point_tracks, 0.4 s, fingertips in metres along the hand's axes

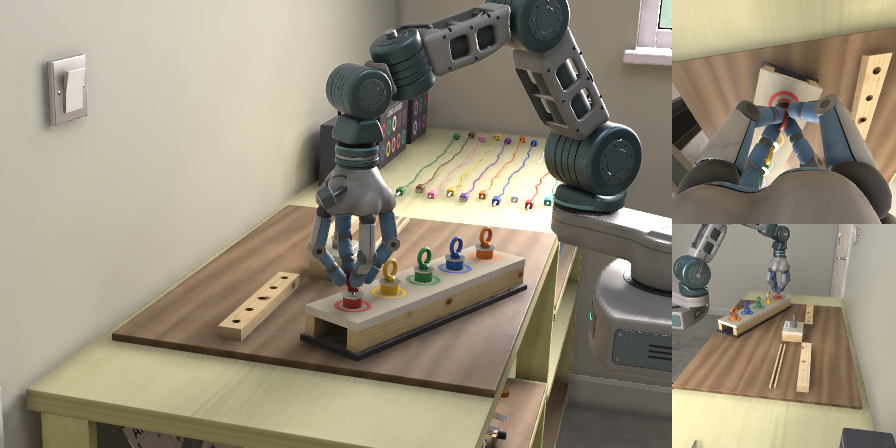R 25 71 1537, -2 96 28, -35 -27 90, 0, tips 0 -10 156, 20 0 156, 0 9 157, -20 0 156. Base. Camera 614, 3 -96 -28
0: (354.8, 191.0, 1.503)
1: (355.0, 275.1, 1.528)
2: (349.9, 270.6, 1.546)
3 thumb: (0.000, -0.010, 0.156)
4 index: (0.020, 0.000, 0.156)
5 middle: (0.000, 0.009, 0.157)
6 ring: (-0.020, 0.000, 0.156)
base: (0.000, 0.000, 0.000)

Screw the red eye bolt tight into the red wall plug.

0: (355.2, 190.2, 1.503)
1: (349.1, 274.1, 1.529)
2: (356.0, 270.3, 1.545)
3 thumb: (0.000, -0.004, 0.153)
4 index: (0.010, 0.000, 0.152)
5 middle: (0.000, -0.002, 0.151)
6 ring: (-0.009, 0.000, 0.152)
